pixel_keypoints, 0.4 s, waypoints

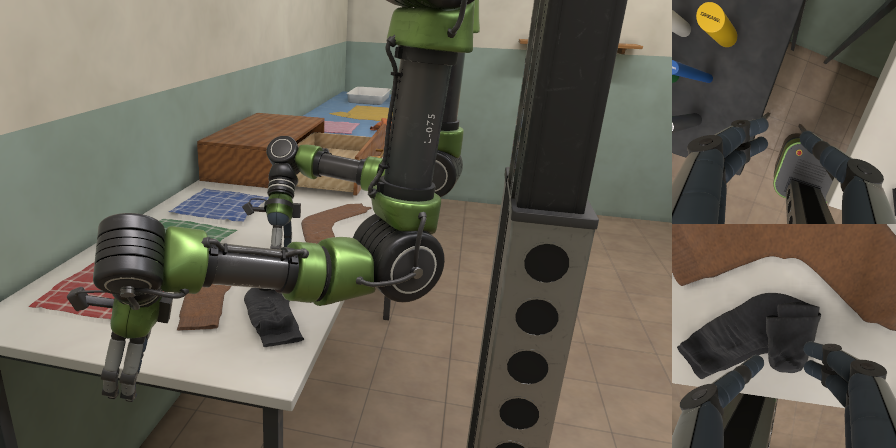R -129 80 1288, -4 96 27, 7 -27 96, 43, tips 0 -31 146, 12 30 147, -12 29 147. L -285 211 778, -24 90 35, -3 -37 93, 34, tips 0 26 145, 12 -25 147, -12 -25 147. Base. Camera 642, 3 -93 -37

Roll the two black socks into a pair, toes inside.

R445483527440565516447553521t500498500i500501500m500503500 L303616500300708503286748497t500500500i500500500m500500500 B500500500
